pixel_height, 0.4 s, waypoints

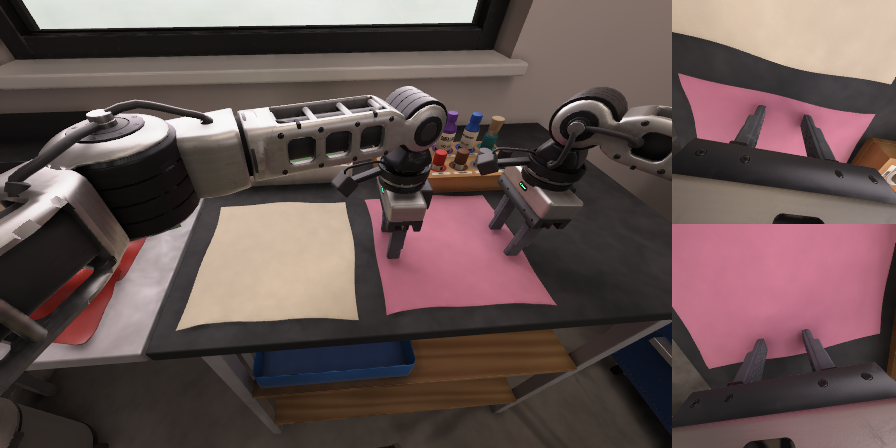R 294 353 324, -4 100 0, -3 0 100, 50. L 93 352 317, 1 100 -1, -3 1 100, 50. Base. Head -8 45. Camera 367, 0 71 71, 100 0 0

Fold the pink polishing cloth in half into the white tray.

R503236010500500500500 L389239011 B500500500
